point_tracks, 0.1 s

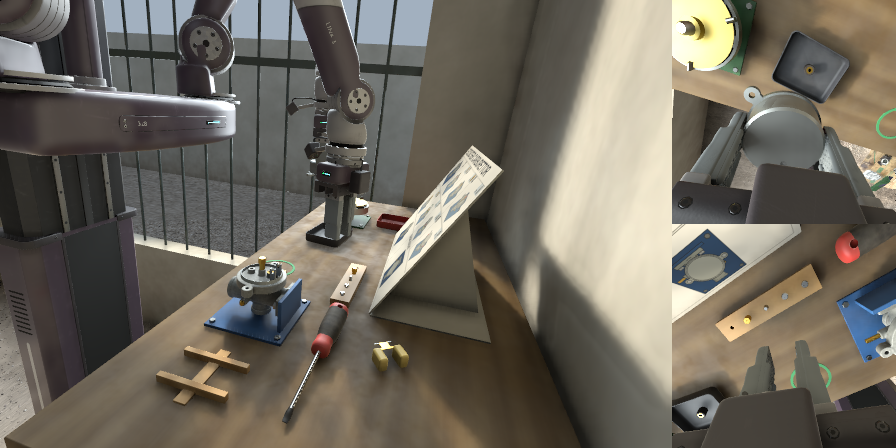R 4 11 631, -9 94 32, -60 20 -78, 23. L -31 -149 883, -8 94 32, -13 31 -94, 70. Base. Camera 325, 9 -94 -32
0: (343.4, 163.2, 0.594)
1: (343.9, 226.4, 0.648)
2: (329.9, 231.5, 0.615)
10: (326.4, 115.4, 0.844)
11: (319.8, 167.2, 0.840)
12: (325.7, 162.0, 0.925)
base: (0.000, 0.000, 0.000)

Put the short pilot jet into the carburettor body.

0: (353.3, 180.5, 0.626)
1: (350.5, 238.4, 0.684)
2: (343.4, 245.7, 0.645)
10: (326.4, 115.3, 0.844)
11: (320.2, 166.8, 0.845)
12: (325.4, 162.2, 0.920)
